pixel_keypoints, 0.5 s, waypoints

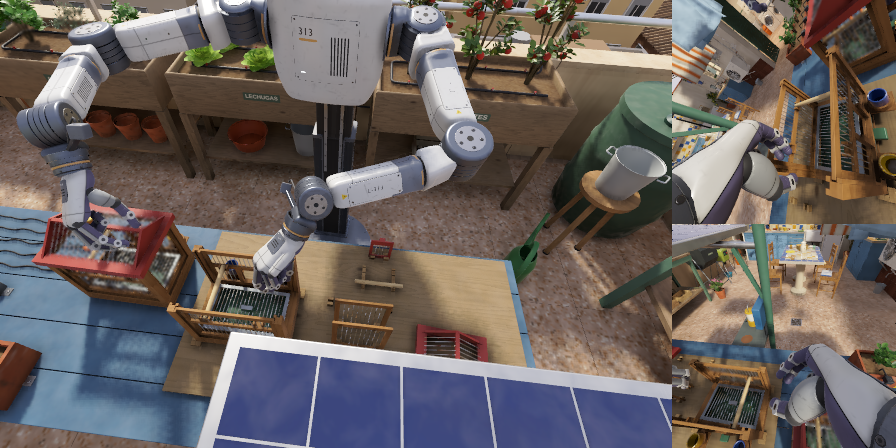R -416 17 658, 53 54 65, -29 84 -45, 29, tips 15 25 125, 24 69 126, 6 69 125, -10 40 66, -21 39 59. L -130 127 743, 6 76 65, 86 -37 35, 26, tips 15 -26 125, 24 -67 125, 6 -68 126, -10 -40 65, -22 -39 59. Base. Camera 923, 3 -59 -81

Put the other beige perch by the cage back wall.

R227458500299494502283529498t500500500i500500499m500500500r500500500l500500500 L503540639512571642504592634t500500500i500499501m500500500r500500500l500501499 B500500500
